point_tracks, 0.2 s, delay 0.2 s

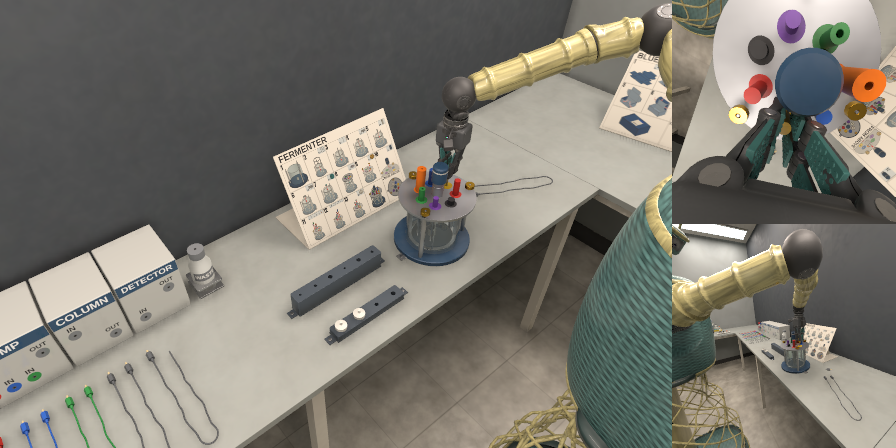R 319 -156 1439, 4 73 68, -78 -40 48, 9. Base. Camera 1112, -3 -73 -68
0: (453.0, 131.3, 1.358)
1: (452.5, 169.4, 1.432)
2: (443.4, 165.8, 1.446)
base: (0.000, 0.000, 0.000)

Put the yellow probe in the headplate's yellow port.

0: (451.7, 140.8, 1.377)
1: (453.3, 178.8, 1.449)
2: (440.3, 173.5, 1.469)
